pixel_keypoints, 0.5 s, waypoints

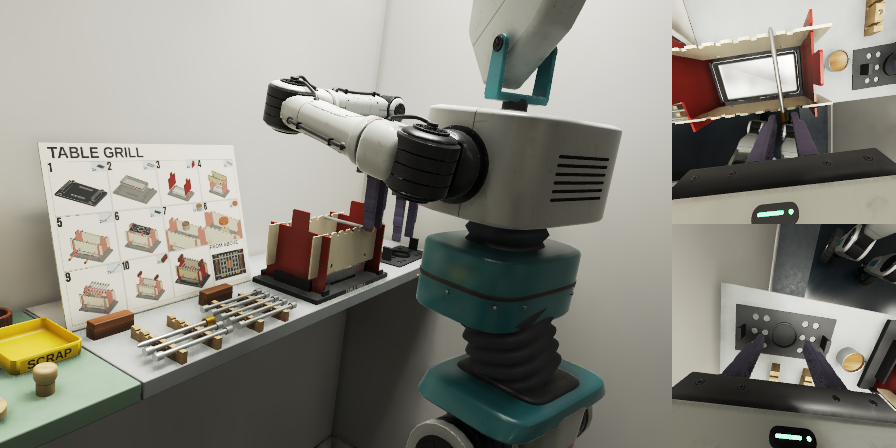R 193 32 1526, -12 97 21, -53 12 -84, 73. L 85 -1 1220, -12 97 21, 55 -12 83, 28. Base. Camera 397, 12 -97 -21

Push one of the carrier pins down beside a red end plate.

R571454500 L542426501537502492533504511 B500500500
